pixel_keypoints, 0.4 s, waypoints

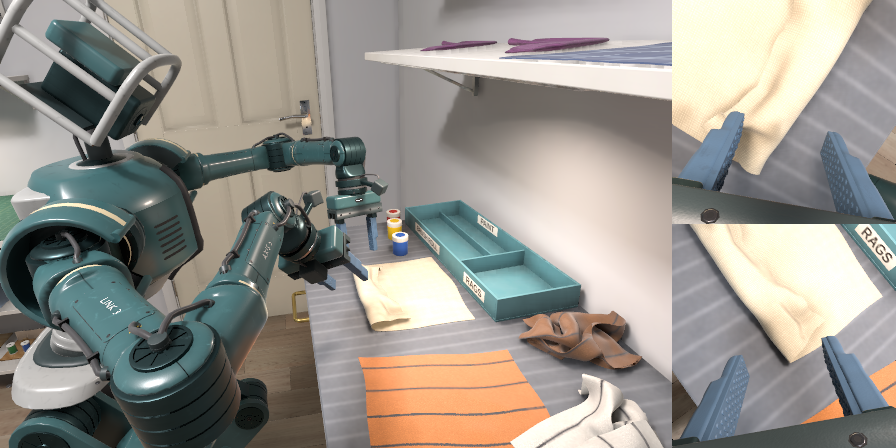R 17 95 759, 55 50 67, 83 -32 -45, 57. L 51 52 941, 13 98 15, -89 18 -43, 60. Base. Camera 498, -7 -92 -39

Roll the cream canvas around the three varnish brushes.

R457547486482595494518561504 L515457493504545494539535481 B500500500
